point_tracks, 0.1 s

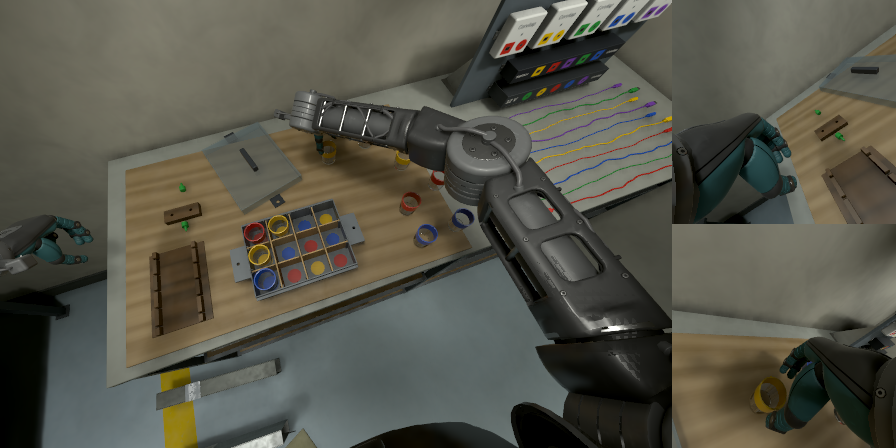R -25 -248 760, 0 40 91, 44 -82 36, 61, tips 15 9 125, 23 84 126, 7 84 126, -10 41 66. L -525 51 522, 0 41 91, 33 86 -38, 27, tips 15 -26 124, 23 -68 125, 6 -68 125, -10 -40 66. Base. Camera 698, 0 -40 -91
0: (325.1, 107.7, 0.650)
1: (320.4, 150.2, 0.746)
2: (332.5, 131.2, 0.775)
3: (0.015, 0.009, 0.125)
4: (0.023, 0.084, 0.126)
5: (0.007, 0.084, 0.126)
6: (-0.010, 0.041, 0.066)
10: (12.4, 224.2, 0.412)
11: (79.6, 258.1, 0.513)
12: (80.9, 237.4, 0.531)
13: (0.015, -0.026, 0.124)
14: (0.023, -0.068, 0.125)
15: (0.006, -0.068, 0.125)
16: (-0.010, -0.040, 0.066)
base: (0.000, 0.000, 0.000)

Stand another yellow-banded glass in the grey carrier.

0: (325.2, 109.1, 0.659)
1: (320.7, 150.7, 0.755)
2: (332.4, 132.3, 0.783)
3: (0.015, 0.011, 0.125)
4: (0.023, 0.085, 0.126)
5: (0.007, 0.082, 0.126)
10: (12.4, 224.3, 0.412)
11: (79.6, 258.2, 0.512)
12: (80.9, 237.4, 0.531)
13: (0.015, -0.025, 0.124)
